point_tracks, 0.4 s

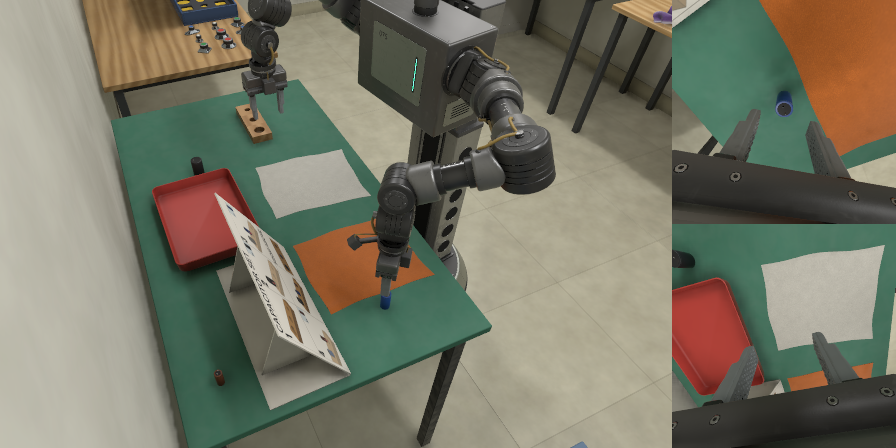R -189 -314 1381, 0 70 71, 91 -30 29, 63. L 123 135 1175, 0 70 71, 27 -68 68, 53. Base. Camera 1032, 0 -70 -71
0: (262.5, 70.6, 1.295)
1: (252.8, 113.8, 1.368)
2: (281.2, 106.8, 1.393)
10: (391.0, 246.0, 1.090)
11: (389.9, 268.5, 1.200)
12: (383.8, 292.0, 1.150)
base: (0.000, 0.000, 0.000)

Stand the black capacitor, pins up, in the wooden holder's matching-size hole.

0: (245.6, 77.3, 1.319)
1: (237.3, 113.4, 1.413)
2: (264.6, 118.1, 1.397)
10: (390.9, 245.9, 1.090)
11: (389.8, 268.5, 1.200)
12: (383.7, 292.0, 1.150)
